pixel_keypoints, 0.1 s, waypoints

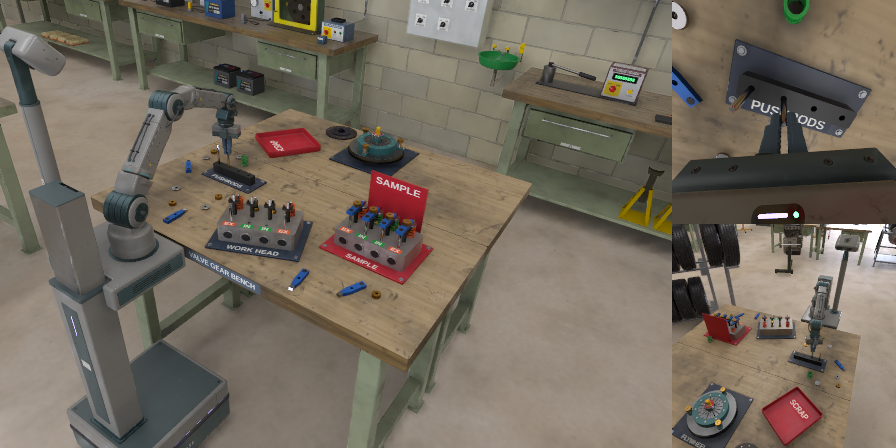R -469 -315 2166, -7 84 54, 99 14 -10, 7. Base. Camera 2050, 6 -83 -55

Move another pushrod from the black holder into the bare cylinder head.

R390346496389386496393386496 B500500500
